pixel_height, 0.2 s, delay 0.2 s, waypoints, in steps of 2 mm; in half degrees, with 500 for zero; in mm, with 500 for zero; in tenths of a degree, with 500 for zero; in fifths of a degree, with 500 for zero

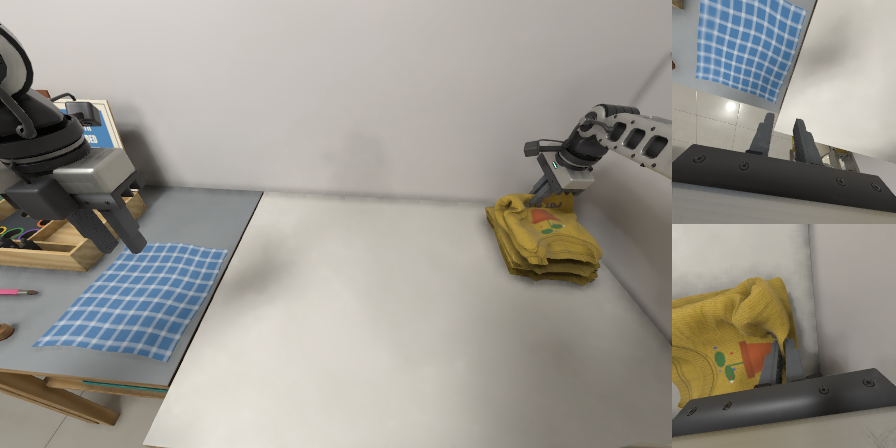R 489 394 520, 0 97 24, 5 -24 97, 7. L -277 249 234, 0 100 0, 100 0 0, 28. Base. Head -12 43. Camera 1290, 0 68 73, 100 0 0

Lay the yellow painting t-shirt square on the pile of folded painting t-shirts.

R529199441507500499498 L120242520500499500500 B500500500
